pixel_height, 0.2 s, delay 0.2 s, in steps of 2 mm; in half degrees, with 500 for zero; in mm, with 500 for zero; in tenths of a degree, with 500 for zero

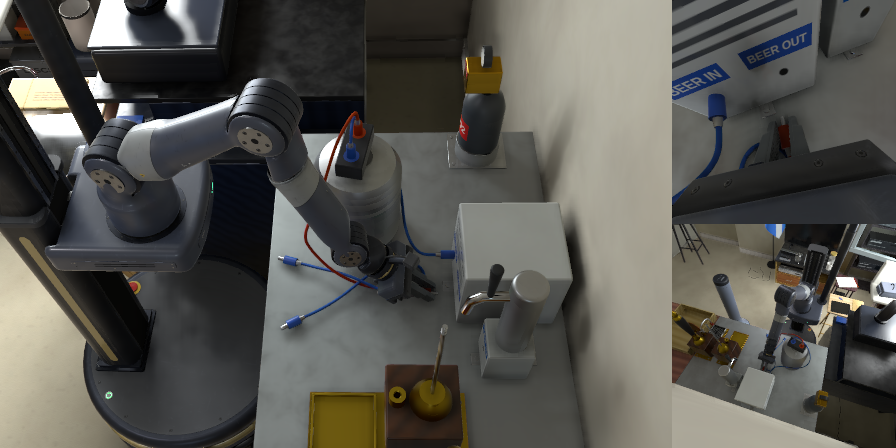R 130 1300 694, 70 71 -7, -11 0 -99, 16. Base. Camera 2097, -4 83 55, 100 4 0

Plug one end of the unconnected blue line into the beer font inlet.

R420282405499486499484 B500500500
